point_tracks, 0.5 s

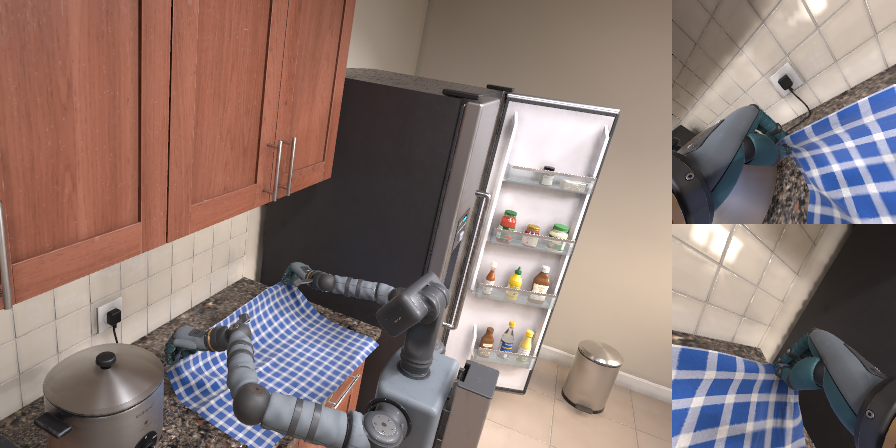R -186 214 1834, -56 54 63, -32 -84 43, 0, tips 17 45 123, 23 52 126, 5 46 125, -13 47 121, -27 49 109. L -431 359 1346, -54 74 39, 80 59 -1, 0, tips 13 -43 124, 22 -50 125, 5 -51 126, -13 -47 121, -27 -49 109. Camera 1886, 14 -93 -35
0: (301.5, 265.1, 1.758)
1: (285.4, 283.2, 1.829)
2: (283.9, 278.4, 1.838)
3: (0.017, 0.045, 0.123)
4: (0.023, 0.052, 0.126)
5: (0.005, 0.046, 0.125)
6: (-0.013, 0.047, 0.121)
7: (-0.027, 0.049, 0.109)
10: (195.3, 326.0, 1.299)
11: (179.1, 357.4, 1.346)
12: (173.2, 353.0, 1.347)
13: (0.013, -0.043, 0.124)
14: (0.022, -0.050, 0.125)
15: (0.005, -0.051, 0.126)
16: (-0.013, -0.047, 0.121)
17: (-0.027, -0.049, 0.109)

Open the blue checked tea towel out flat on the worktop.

0: (285.2, 277.7, 1.804)
1: (271.1, 294.7, 1.878)
2: (269.6, 290.0, 1.886)
3: (0.021, 0.081, 0.101)
4: (0.018, 0.026, 0.114)
5: (0.005, 0.035, 0.118)
6: (-0.012, 0.048, 0.121)
7: (-0.028, 0.050, 0.109)
10: (176.1, 341.2, 1.344)
11: (162.2, 371.7, 1.391)
12: (156.3, 367.6, 1.391)
13: (0.021, -0.082, 0.101)
14: (0.018, -0.026, 0.113)
15: (0.005, -0.037, 0.118)
16: (-0.013, -0.047, 0.122)
